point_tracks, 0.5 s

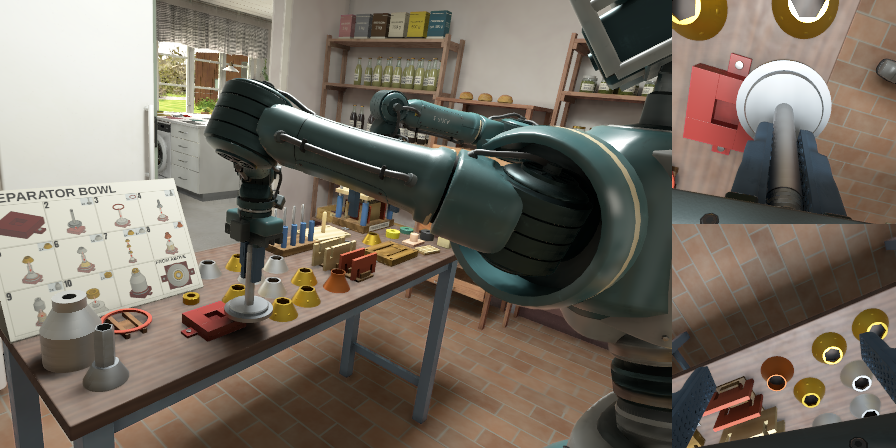R 82 -32 908, -10 95 28, -78 10 -62, 110. L -166 97 843, -11 96 26, 80 24 -55, 18. Base. Camera 470, 10 -95 -28
0: (381.8, 150.4, 0.874)
1: (395.5, 205.4, 0.948)
2: (350.6, 209.9, 0.868)
10: (253.7, 213.4, 0.812)
11: (256.8, 275.8, 0.833)
12: (243.4, 269.8, 0.854)
base: (0.000, 0.000, 0.000)

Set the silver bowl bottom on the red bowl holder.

0: (382.2, 150.4, 0.874)
1: (395.9, 205.4, 0.948)
2: (351.0, 210.0, 0.867)
10: (249.6, 211.5, 0.811)
11: (251.6, 273.5, 0.833)
12: (240.3, 268.4, 0.851)
